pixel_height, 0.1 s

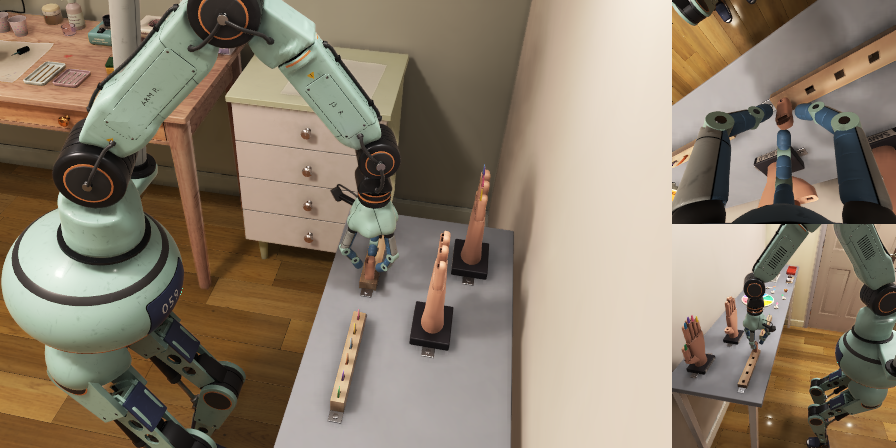R 75 870 930, 0 100 0, 95 0 31, 31, tips 0 -23 146, 20 12 146, -20 12 146. Base. Camera 938, 1 64 77, 100 -1 0

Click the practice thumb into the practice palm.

R369260065500500500501i500500500m500500500
